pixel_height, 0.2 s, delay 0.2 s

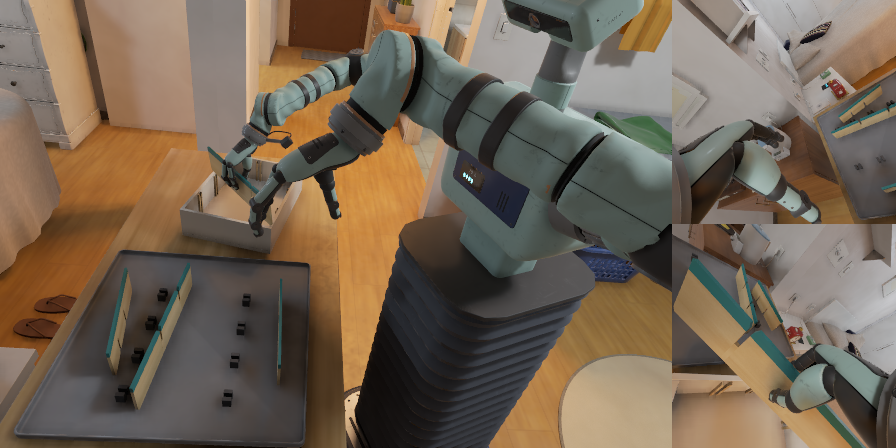R -176 582 915, 0 100 0, -79 0 -61, 0, tips 13 32 104, 17 44 106, 4 45 106. L -10 306 421, 0 100 0, 92 0 38, 81, tips 13 10 103, 18 -89 104, 3 -90 105. Base. Camera 749, 7 59 80, 99 -12 0

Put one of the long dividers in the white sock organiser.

R238169166500555500501t501513496i499490496m500495498 L297216443
